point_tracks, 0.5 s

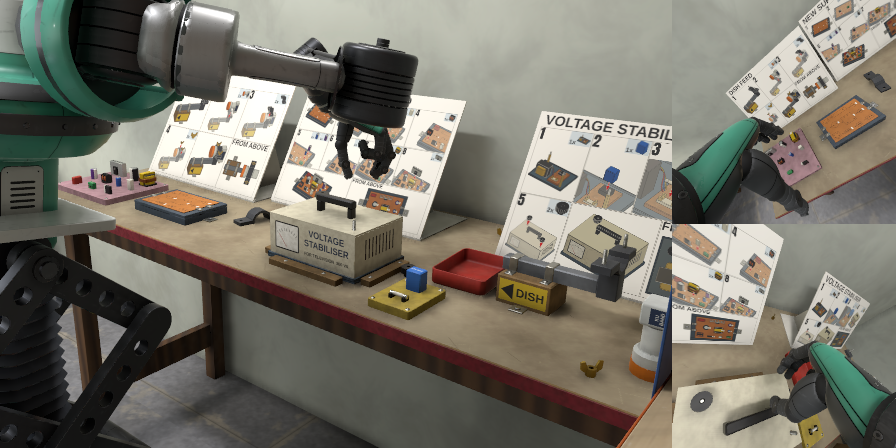R 47 -95 1242, -1 94 33, 98 -5 20, 33, tips 15 23 124, 24 71 125, 6 71 125, -10 40 66, -21 39 59. L -543 -279 1480, -1 95 32, -64 24 -73, 96, tips 15 12 123, 21 -106 124, 4 -106 125, -13 -107 122, -28 -104 102. Base. Camera 1192, 1 -95 -32
0: (362.8, 103.0, 1.202)
1: (346.6, 170.5, 1.236)
2: (375.3, 169.3, 1.247)
3: (0.015, 0.023, 0.124)
4: (0.024, 0.071, 0.125)
5: (0.006, 0.071, 0.125)
6: (-0.010, 0.040, 0.066)
7: (-0.021, 0.039, 0.059)
10: (75.4, 34.5, 1.442)
11: (56.0, 95.2, 1.438)
12: (105.1, 90.0, 1.523)
13: (0.015, 0.012, 0.123)
14: (0.021, -0.106, 0.124)
15: (0.004, -0.106, 0.125)
16: (-0.013, -0.107, 0.122)
17: (-0.028, -0.104, 0.102)
base: (0.000, 0.000, 0.000)

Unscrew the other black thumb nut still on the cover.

0: (323.4, 103.3, 1.269)
1: (309.6, 165.6, 1.316)
2: (336.2, 168.3, 1.299)
10: (75.1, 34.5, 1.442)
11: (55.9, 95.2, 1.438)
12: (105.0, 89.9, 1.523)
